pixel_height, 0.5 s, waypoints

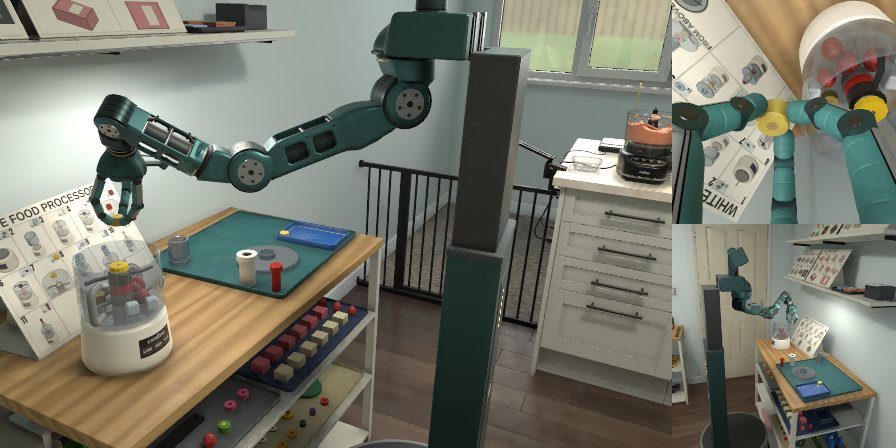R -447 432 1163, -15 99 0, 10 2 -99, 20, tips 0 -24 151, 10 5 151, -18 10 151. Base. Camera 699, 1 35 94, 100 -2 0

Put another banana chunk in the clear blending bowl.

R103250228495506498485t500510496i492493495m511493495 B500500499
